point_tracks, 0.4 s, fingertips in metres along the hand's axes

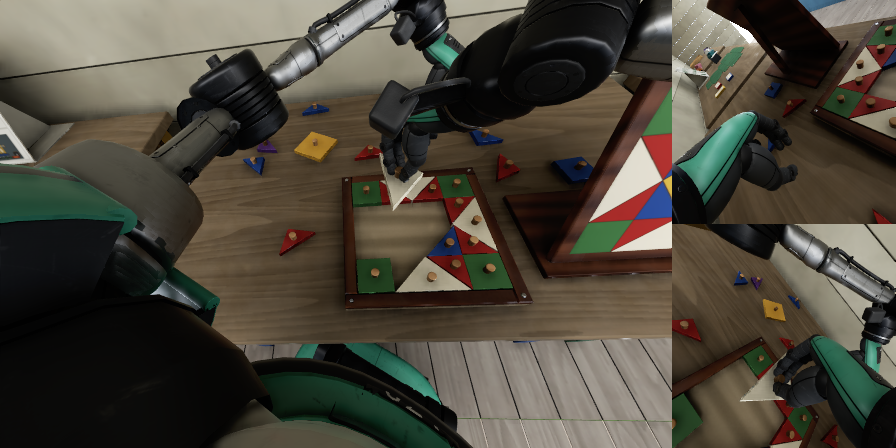R 99 -84 345, 11 52 85, -40 -76 52, 4, tips 15 35 124, 24 56 126, 6 53 125, -10 42 57, -22 41 52. L 227 -237 481, 11 52 84, -91 -29 30, 29, tips 15 -25 125, 24 -69 126, 7 -69 125, -10 -41 66, -22 -39 60. Base. Head 30 48. Camera 402, -11 -52 -85
0: (413.7, 87.6, 0.243)
1: (403.5, 173.1, 0.338)
2: (395.0, 163.3, 0.351)
3 thumb: (0.015, 0.035, 0.124)
4 index: (0.024, 0.056, 0.126)
5 middle: (0.006, 0.053, 0.125)
6 ring: (-0.010, 0.042, 0.057)
7 little: (-0.022, 0.041, 0.052)
10: (461.3, 46.3, 0.380)
11: (429.1, 111.2, 0.488)
12: (453.1, 114.4, 0.474)
13 thumb: (0.015, -0.025, 0.125)
14 index: (0.024, -0.069, 0.126)
15 middle: (0.007, -0.069, 0.125)
16 ring: (-0.010, -0.041, 0.066)
17 little: (-0.022, -0.039, 0.060)
base: (0.000, 0.000, 0.000)
head: (0.516, 0.831)

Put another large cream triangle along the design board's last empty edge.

0: (368.0, 157.6, 0.285)
1: (369.1, 215.4, 0.381)
2: (364.0, 206.8, 0.392)
3 thumb: (0.015, 0.042, 0.123)
4 index: (0.022, 0.051, 0.124)
5 middle: (0.006, 0.050, 0.124)
10: (461.3, 46.3, 0.380)
11: (429.0, 111.2, 0.488)
12: (453.2, 114.5, 0.474)
13 thumb: (0.015, -0.024, 0.124)
16 ring: (-0.010, -0.041, 0.065)
17 little: (-0.021, -0.039, 0.059)
